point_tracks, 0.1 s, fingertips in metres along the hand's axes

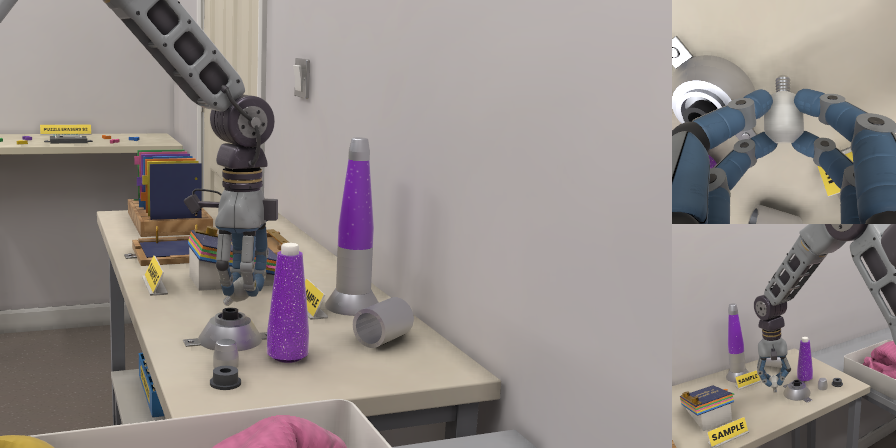R -142 93 1272, -2 98 21, 16 -20 97, 15, tips 19 -16 146, 18 16 146, -18 13 145, -18 -13 146. Camera 439, 4 -97 -22
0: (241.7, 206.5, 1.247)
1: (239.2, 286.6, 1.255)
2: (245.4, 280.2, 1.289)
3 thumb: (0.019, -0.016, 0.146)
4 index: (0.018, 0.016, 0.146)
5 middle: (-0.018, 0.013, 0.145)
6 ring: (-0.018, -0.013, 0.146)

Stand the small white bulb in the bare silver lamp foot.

0: (227.0, 198.9, 1.240)
1: (237.3, 278.4, 1.248)
2: (243.4, 275.2, 1.266)
3 thumb: (0.018, -0.008, 0.143)
4 index: (0.018, 0.003, 0.141)
5 middle: (-0.018, 0.006, 0.142)
6 ring: (-0.018, -0.005, 0.143)
